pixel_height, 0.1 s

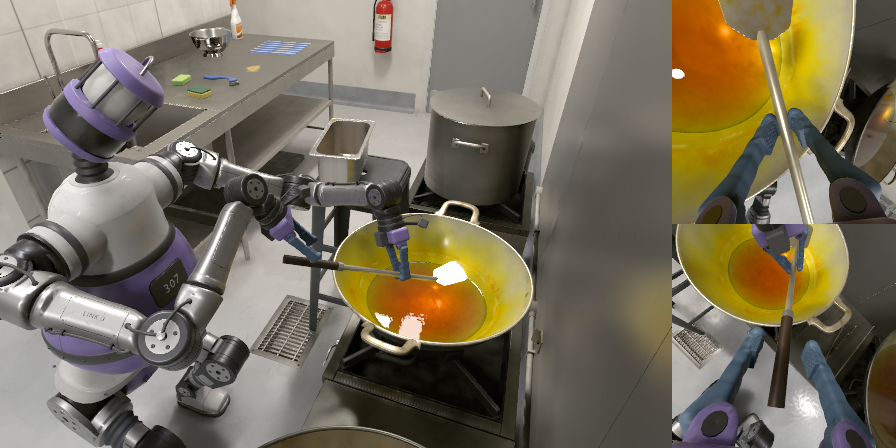R -66 640 819, 60 79 11, 19 0 -98, 48. L 158 765 864, 22 87 -43, 35 -49 -80, 12. Camera 1172, -1 57 82, 100 1 0

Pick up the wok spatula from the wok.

R310246532 L401270416503503498488
